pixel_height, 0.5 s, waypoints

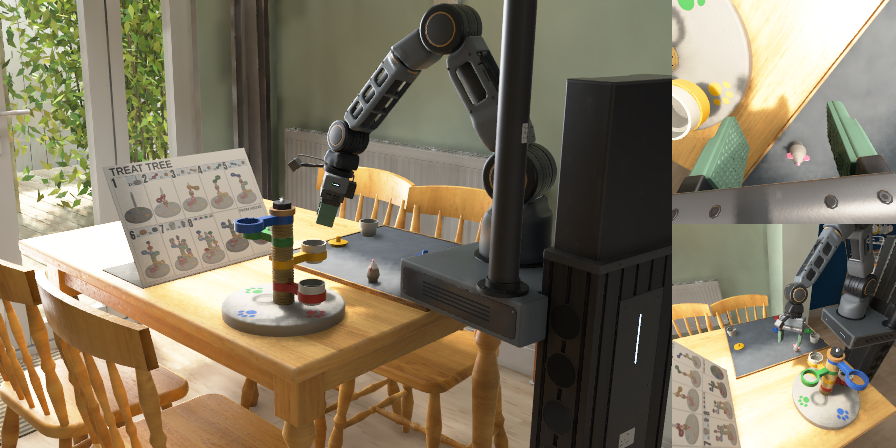R -23 424 1684, -27 96 0, 0 0 100, 69. Base. Camera 592, 0 25 97, 100 0 0

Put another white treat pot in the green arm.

R344210138502541510500 B500500500
